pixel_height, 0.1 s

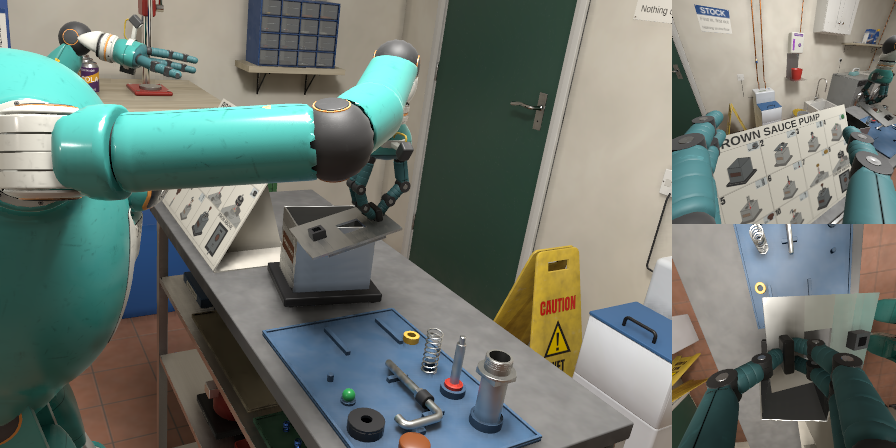R 102 340 992, -1 100 0, -92 -1 -38, 5, tips 0 -8 143, 12 14 147, -12 14 147. L -317 209 1422, 98 17 -1, -1 1 -100, 126, tips 0 75 145, 12 -74 147, -12 -74 147. Base. Camera 559, 4 35 93, 100 -10 0

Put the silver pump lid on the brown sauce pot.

R364180252500504500495t500526485i500472485m500473485 L182068350 B500500500
